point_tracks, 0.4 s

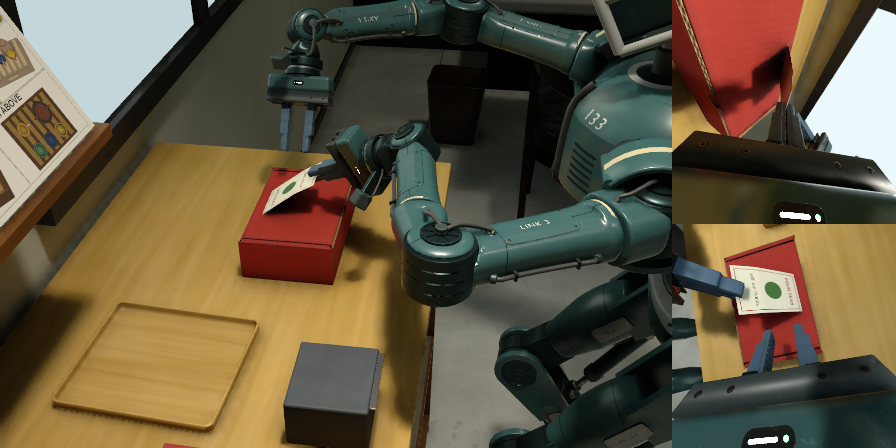R -71 -140 1431, -9 100 1, -98 -9 18, 28. L -31 -86 1358, -72 14 68, -52 -75 -41, 0. Base. Camera 1644, -3 -82 -57
0: (300.9, 76.6, 1.430)
1: (307.9, 145.1, 1.427)
2: (281.7, 143.1, 1.436)
10: (370.1, 158.5, 1.277)
11: (313.3, 167.3, 1.354)
12: (319.7, 176.6, 1.362)
base: (0.000, 0.000, 0.000)

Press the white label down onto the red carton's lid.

0: (289.4, 106.6, 1.393)
1: (296.5, 177.0, 1.390)
2: (269.5, 174.7, 1.398)
10: (379.1, 175.6, 1.292)
11: (322.4, 183.5, 1.369)
12: (328.7, 192.5, 1.378)
